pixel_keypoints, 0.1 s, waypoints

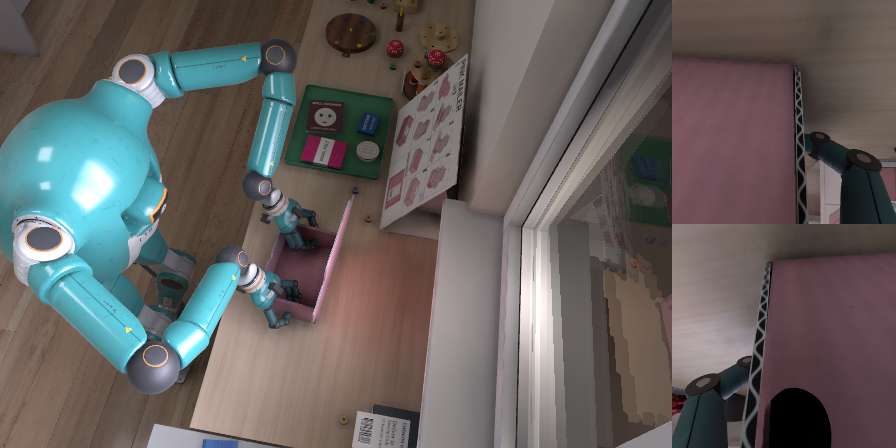R -106 215 1494, 52 57 64, 28 -82 50, 12, tips 0 -12 127, 12 19 130, -12 17 130. L -57 43 1603, 55 57 61, 28 -82 51, 4, tips 0 11 128, 12 -10 130, -12 -10 130. Base. Camera 2234, 3 -51 -86

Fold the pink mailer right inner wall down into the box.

R428593495454636500457624496t500506497i500495497m500492497 L449485509478520506477528509t500493496i500505497m500505497 B500500500
